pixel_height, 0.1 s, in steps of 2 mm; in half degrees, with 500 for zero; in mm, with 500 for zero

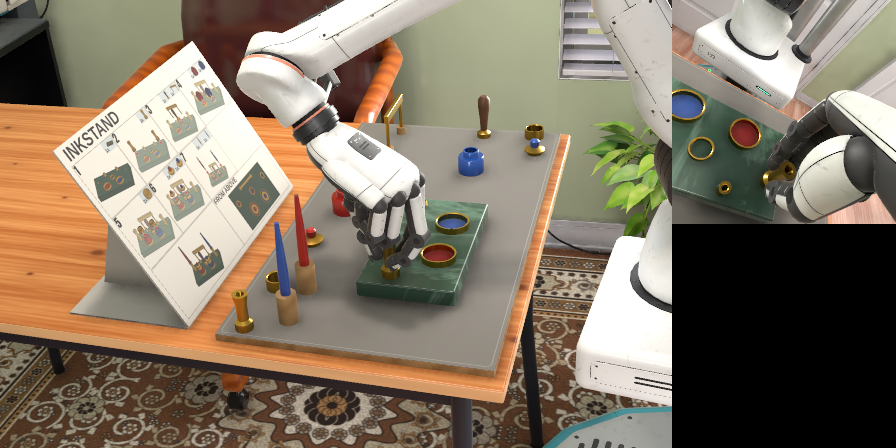R 14 692 1125, 0 100 0, 89 0 -46, 10, tips 22 49 177, 34 81 179, 8 80 178, -14 61 80, -31 60 72. Camera 1513, -4 50 87, 100 8 0

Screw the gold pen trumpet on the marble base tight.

R387250410501458501512t500497500i500509499m501508500r499498506l501498504
